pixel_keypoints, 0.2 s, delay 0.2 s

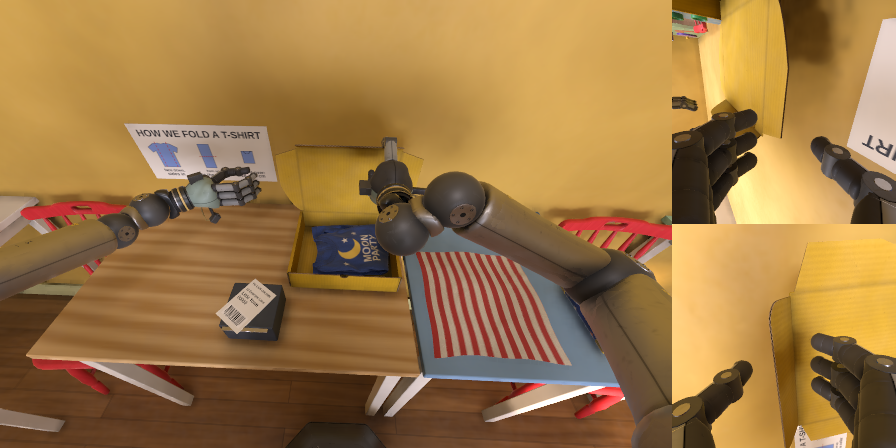R 104 -136 556, 4 -62 79, -1 79 62, 54, tips 0 -39 145, 23 33 147, 0 33 147, -23 33 147. L -230 -122 674, 85 -39 37, -53 -61 59, 50, tips 0 34 145, 23 -33 146, 0 -33 147, -23 -33 146. Base. Head 2 46. Camera 633, 0 -69 -72

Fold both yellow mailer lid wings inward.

R560447500553384508547428498t500506500i500498500m500498500r500498500 L365453500408419503418441496t500501500i500500501m500500500r500500500 B500500500 E500500
